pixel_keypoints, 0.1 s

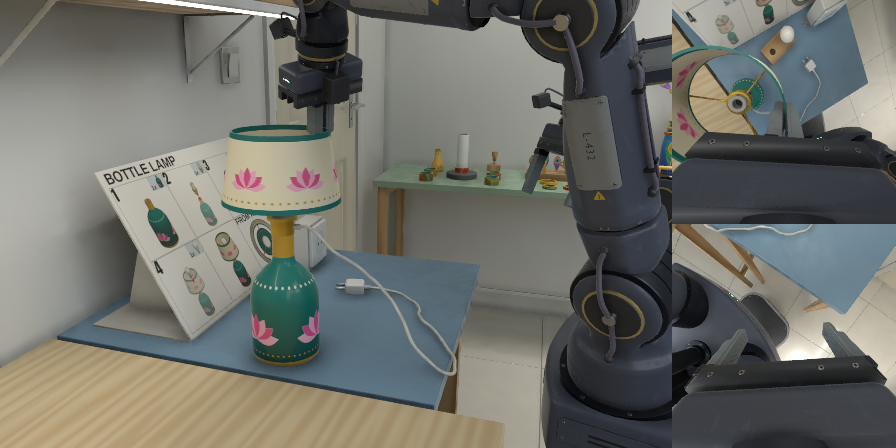R 384 -55 1065, -33 93 15, -31 -26 91, 110. L -23 -120 864, -3 82 58, 80 -33 51, 4. Camera 440, -1 -96 -28

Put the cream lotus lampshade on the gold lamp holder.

R737358500 L485277506489391504478397507
